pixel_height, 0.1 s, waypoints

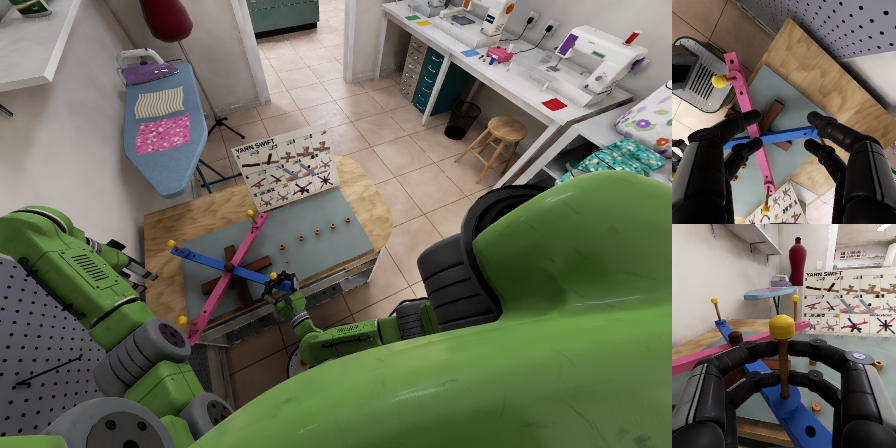R -205 741 234, -57 8 82, 82 1 57, 4, tips 18 -11 129, 18 10 129, -18 10 129, -18 -10 130. L -540 602 193, 0 100 0, -87 0 49, 50, tips 18 33 146, 18 -33 147, -18 -33 147, -18 33 146. Base. Camera 887, 0 86 51, 100 0 0

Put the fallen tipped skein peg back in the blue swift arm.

R275277143500501499496t500504498i500495497m500493496r500508495 L138275286499501500499t500500500i500500500m500500500r500500500 B500500500
